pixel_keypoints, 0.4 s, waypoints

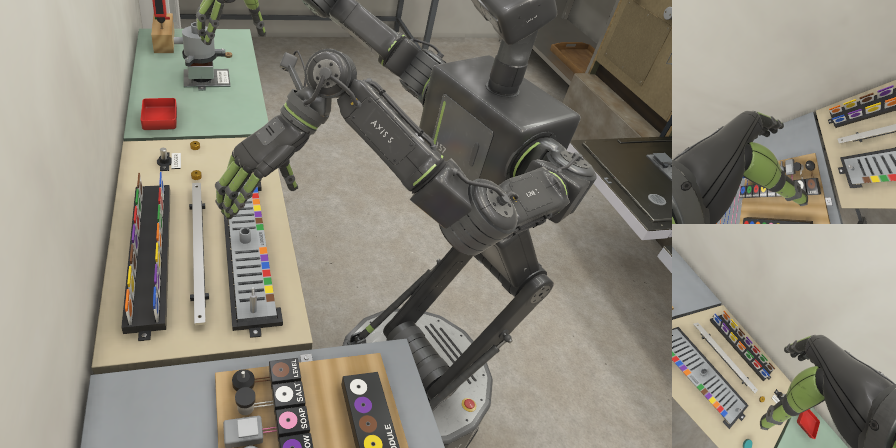R -206 -386 1114, -9 74 67, -87 27 -41, 96, tips 15 -12 123, 21 106 124, 4 106 125, -13 107 122, -28 104 102. L -122 -49 869, -9 74 67, 87 -27 41, 96, tips 15 12 123, 21 -106 124, 4 -106 125, -13 -107 122, -28 -104 102. Base. Camera 947, 9 -73 -67

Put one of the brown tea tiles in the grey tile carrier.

R396133499 L422358498 B561457606
